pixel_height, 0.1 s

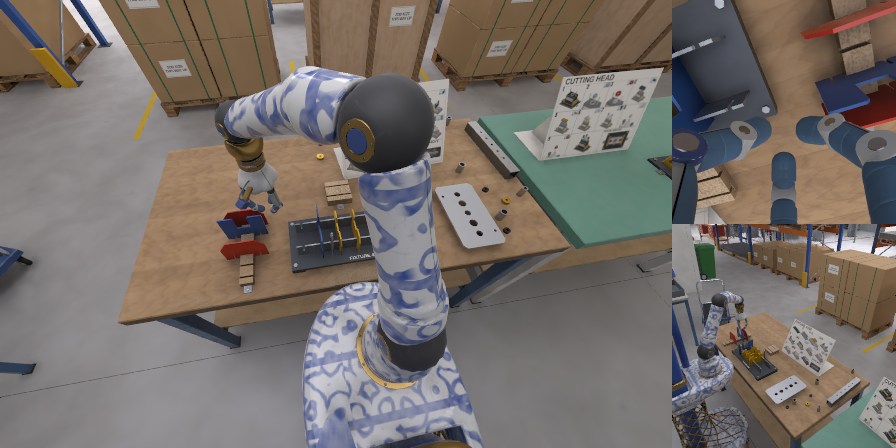R -183 529 410, 1 100 -1, -77 1 64, 21, tips 0 -19 146, 16 9 146, -16 9 146. Base. Camera 714, 0 83 55, 100 0 0

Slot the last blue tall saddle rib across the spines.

R253204178501532501499t500499500i500500500m500500500 B500500500
